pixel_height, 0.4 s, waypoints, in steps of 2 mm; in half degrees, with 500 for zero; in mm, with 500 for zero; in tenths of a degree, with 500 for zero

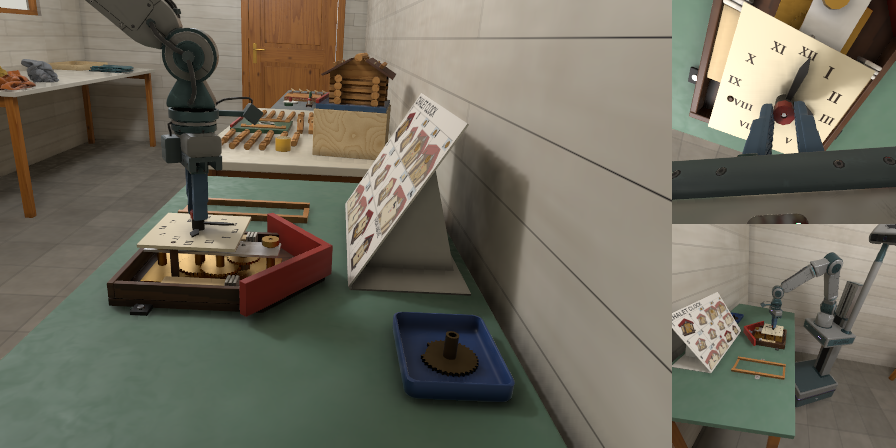R -200 254 730, -1 100 0, 49 1 -87, 20. Base. Camera 1186, 2 35 94, 100 -5 0

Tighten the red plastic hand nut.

R197209465500505500481 B500500500
